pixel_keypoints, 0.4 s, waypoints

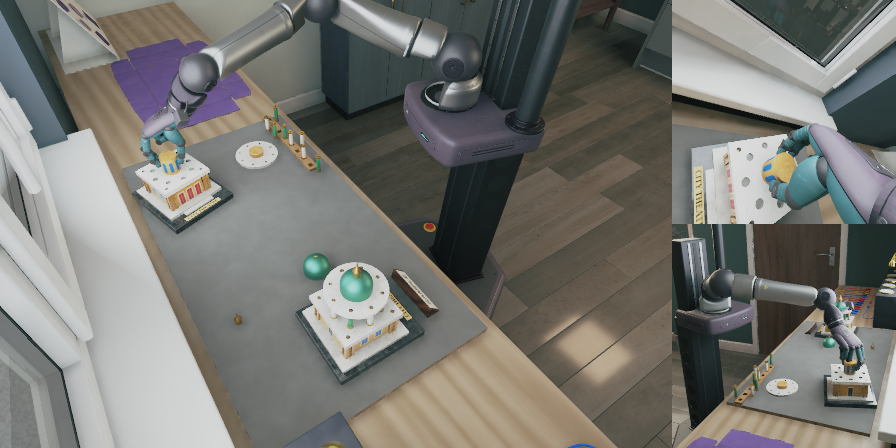R -392 -151 1069, 0 68 73, -100 5 -4, 32, tips 15 23 124, 24 70 125, 6 70 125, -10 43 56, -22 42 51. Base. Camera 798, -1 -69 -73

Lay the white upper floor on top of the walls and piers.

R318339503346403502321405502t500498500i500502500m500502500r500499500l501499501 B499500500
